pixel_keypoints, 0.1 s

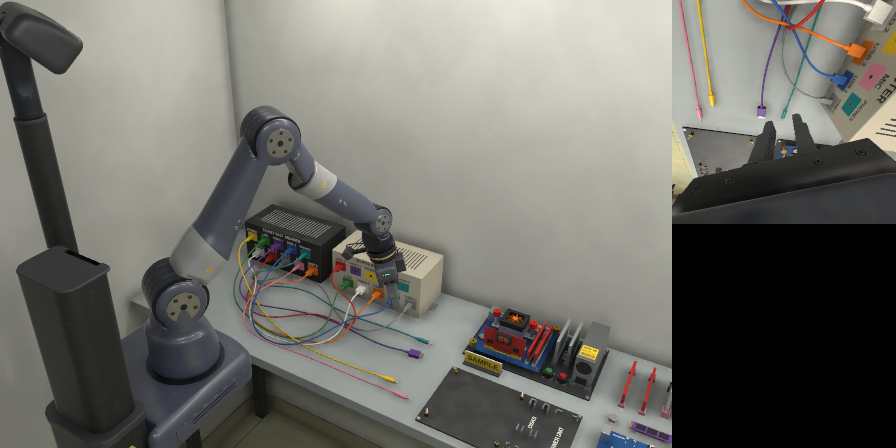R 142 177 1541, 27 84 46, 0 -48 88, 27. Base. Camera 1825, -1 -88 -48

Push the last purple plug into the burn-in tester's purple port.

R557560489568632486569615486 B500500500
